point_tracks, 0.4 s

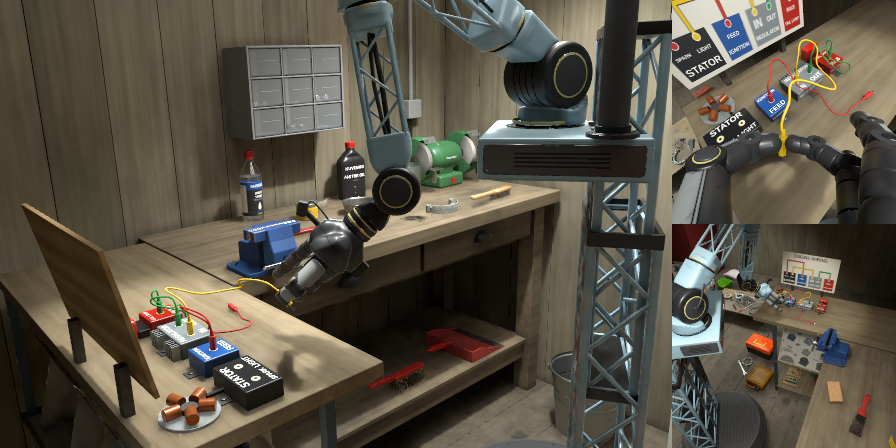R -95 128 1069, -73 67 18, 9 -16 98, 3, tips 0 -15 158, 30 95 176, 0 11 161, -30 94 177. Base. Camera 510, -4 -97 -25
0: (330.2, 250.5, 1.048)
1: (280.6, 296.3, 1.058)
2: (283.0, 292.8, 1.081)
3: (0.000, -0.015, 0.158)
4: (0.030, 0.095, 0.176)
5: (0.000, 0.011, 0.161)
6: (-0.030, 0.094, 0.177)
base: (0.000, 0.000, 0.000)

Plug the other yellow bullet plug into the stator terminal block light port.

0: (325.7, 296.1, 0.976)
1: (259.1, 316.4, 1.000)
2: (263.3, 312.4, 1.019)
3: (0.000, 0.003, 0.146)
5: (0.000, -0.018, 0.138)
